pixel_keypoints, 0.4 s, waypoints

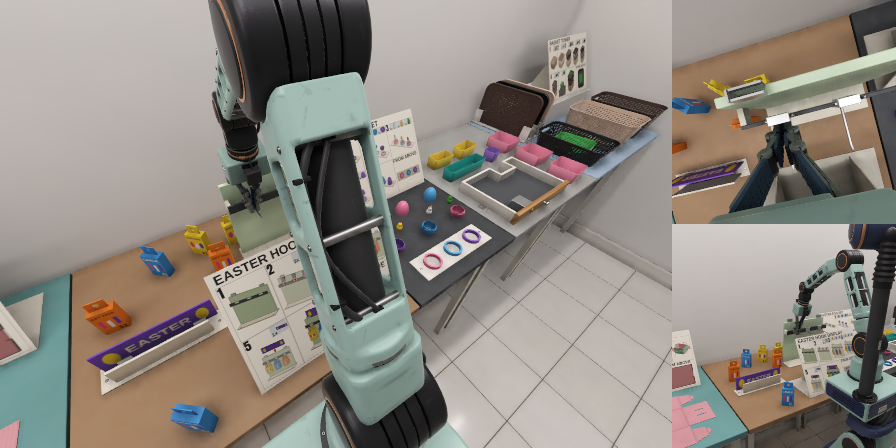R -220 -52 731, -13 57 81, 83 -39 40, 3. Base. Camera 694, 0 -72 -70

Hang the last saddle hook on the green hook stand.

R413431519416479519421475515 B500500500
